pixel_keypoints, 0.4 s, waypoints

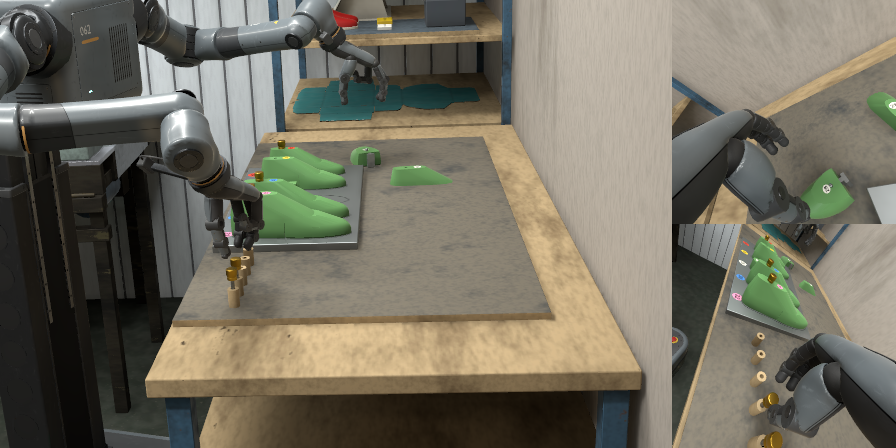R -164 32 1577, 6 94 33, 53 -31 79, 28, tips 17 25 123, 26 69 125, 6 69 124, -13 40 66. L 62 -295 2284, 5 95 32, -96 13 -25, 71, tips 17 -3 124, 28 -90 125, 6 -91 125, -13 -40 67. Base. Camera 634, -4 -95 -32

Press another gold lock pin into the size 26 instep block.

R393441504391553505407541503t500503500i500496500m500497500r500500499 L524232500508312500543306500t499499500i500500500m500501500r500500500 B500500500
